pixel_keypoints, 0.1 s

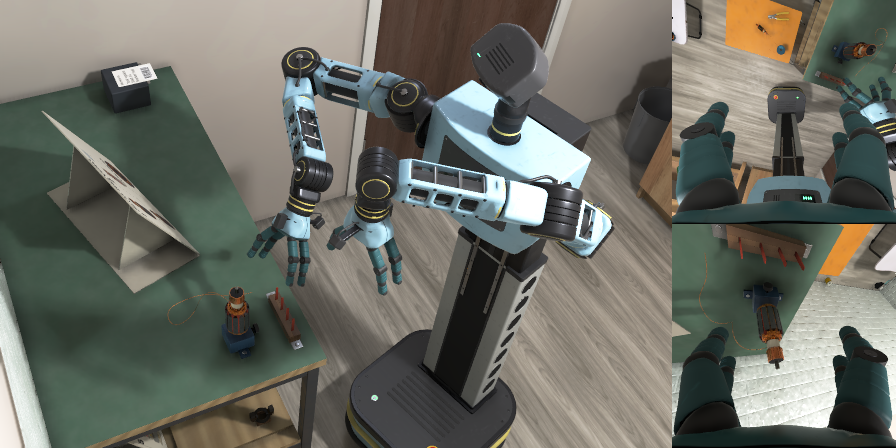R -131 93 1815, -37 90 23, 68 43 -59, 112, tips 19 -66 131, 19 66 131, -19 66 131, -19 -66 131. L 51 66 1492, -7 66 75, -68 -58 45, 112, tips 19 66 131, 19 -66 131, -19 -66 131, -19 66 131. Base. Camera 1631, 7 -66 -75

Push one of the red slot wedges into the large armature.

R467486504431527514466578520t500500500i500500500m500500500r500500500 L533487500 B500500500
